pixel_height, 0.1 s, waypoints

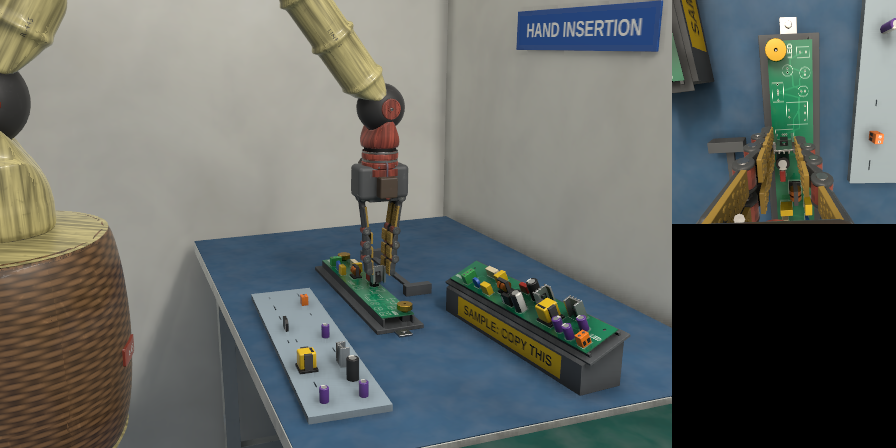R 70 389 1209, -1 100 0, -95 -2 -31, 23. Base. Camera 466, 0 25 97, 100 2 0

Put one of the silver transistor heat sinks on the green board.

R377265070500499499492 B500500500
